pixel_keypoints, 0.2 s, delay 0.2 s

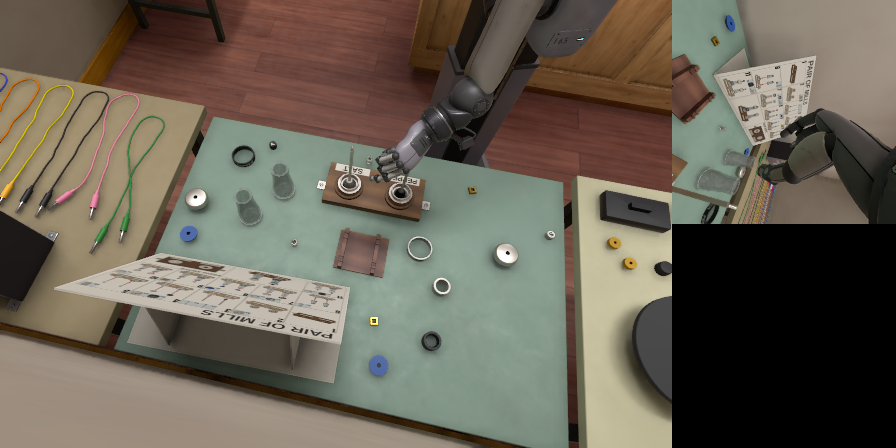R 86 -110 770, -68 15 72, -39 75 -53, 31, tips 13 9 105, 13 69 106, 5 37 62, -8 34 55. Base. Camera 897, 2 -41 -91

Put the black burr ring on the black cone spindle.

R593433459561458486548487482t499497500i500505500m500500501r500500501
